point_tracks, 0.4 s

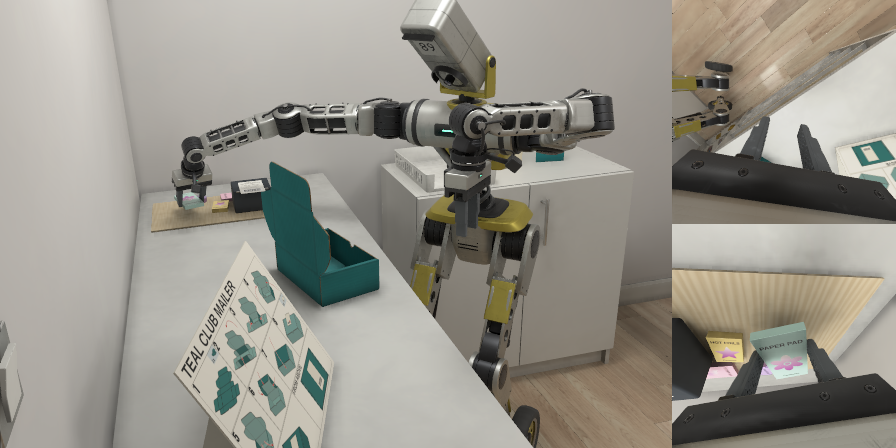R -451 -74 2078, -20 67 72, -87 22 -44, 59. L 258 4 1314, 5 93 36, -57 32 -76, 40. Base. Camera 1534, -5 -93 -37
0: (191.5, 171.0, 1.992)
1: (202.1, 196.5, 2.096)
2: (177.5, 201.7, 2.061)
10: (467.6, 166.2, 1.271)
11: (459.6, 229.9, 1.292)
12: (472.5, 220.0, 1.337)
base: (0.000, 0.000, 0.000)

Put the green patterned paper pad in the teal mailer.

0: (201.9, 155.2, 1.917)
1: (211.4, 182.5, 2.020)
2: (188.0, 187.3, 1.987)
10: (467.6, 166.3, 1.271)
11: (459.7, 230.0, 1.292)
12: (472.5, 220.1, 1.337)
